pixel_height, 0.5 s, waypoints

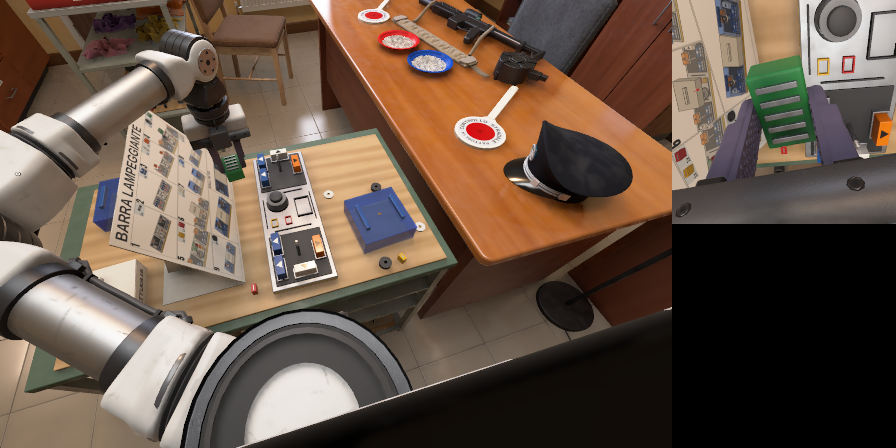R -230 446 464, -1 100 -1, 92 1 39, 35. Base. Camera 674, 0 83 56, 100 0 0

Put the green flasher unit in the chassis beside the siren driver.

R295189107500514499465 B500500500
